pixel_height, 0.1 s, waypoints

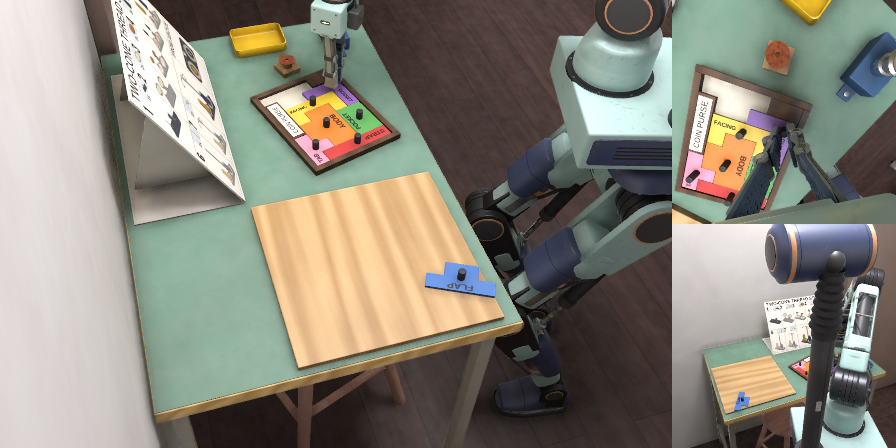R 8 942 1214, -1 100 0, 38 0 93, 12. Base. Camera 980, 1 75 66, 100 -1 0

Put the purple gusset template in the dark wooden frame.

R333074038500500500511 B500500500
